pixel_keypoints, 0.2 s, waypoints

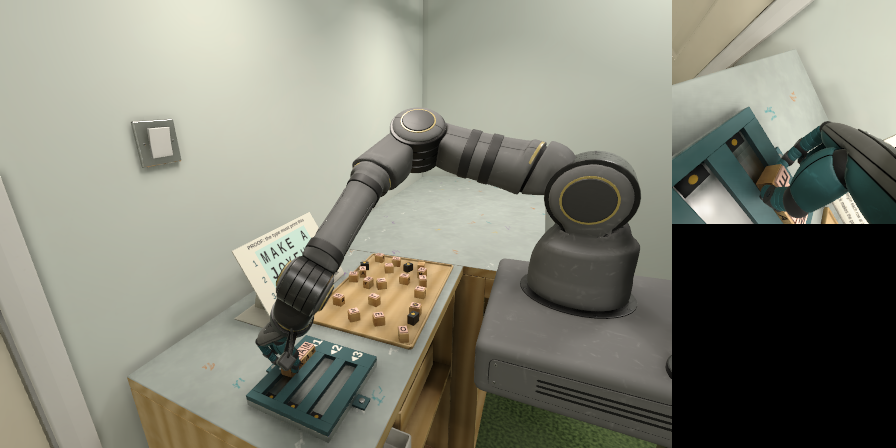R -85 244 606, 28 83 48, -85 -1 52, 11, tips 14 24 104, 13 55 105, 6 38 52. Base. Camera 452, -7 -95 -31

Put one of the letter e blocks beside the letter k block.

R431639492457712506448706496t501509497i501491498m500500500 B500500500
